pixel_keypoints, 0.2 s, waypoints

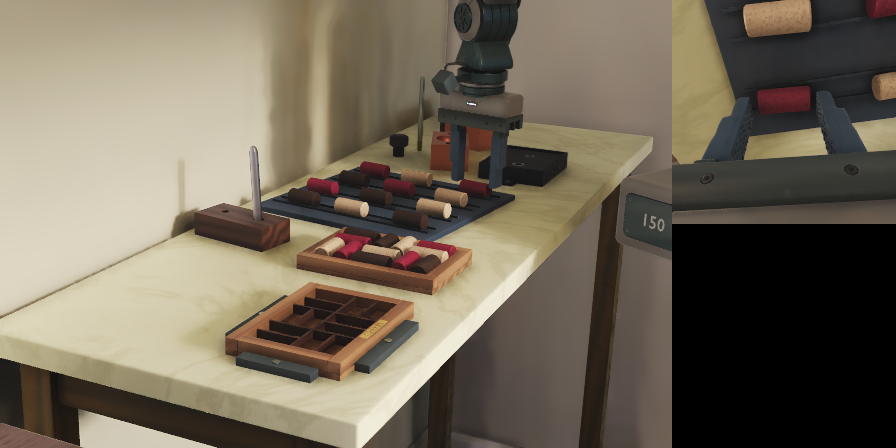R 200 -69 1535, -2 96 30, -79 -20 59, 51. Base. Camera 1248, 2 -95 -30

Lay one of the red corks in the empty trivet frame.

R643305501
